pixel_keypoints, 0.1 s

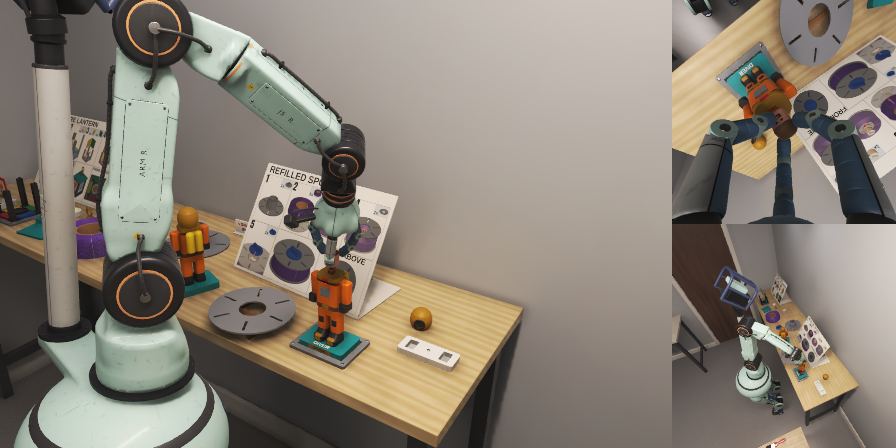R -9 58 1094, -9 71 70, 14 -69 71, 25, tips 0 -19 146, 17 10 146, -20 11 146. Base. Camera 1550, 1 -92 -39

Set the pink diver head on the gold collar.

R500478501494551506495535496t500505498i492498497m508496497
